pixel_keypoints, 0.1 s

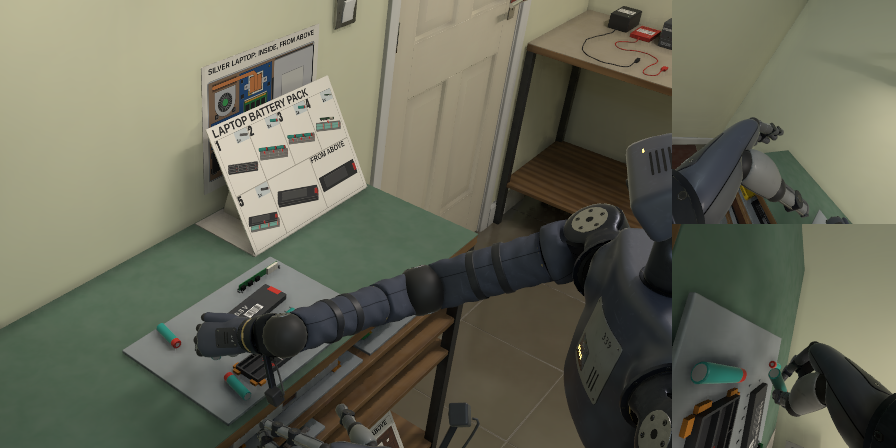R -221 217 1545, -18 8 98, -98 4 -19, 4, tips 15 34 124, 16 61 125, 7 45 63, -10 42 56, -22 42 51. L -37 250 1069, -59 -33 74, 79 -7 61, 96, tips 15 12 123, 21 -106 124, 4 -106 125, -13 -107 122, -28 -104 102. Camera 1113, 7 -83 -55

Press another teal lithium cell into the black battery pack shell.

R382678499392675499382674501t501515495i502485494m500500501r500500500l500500500 L528863500
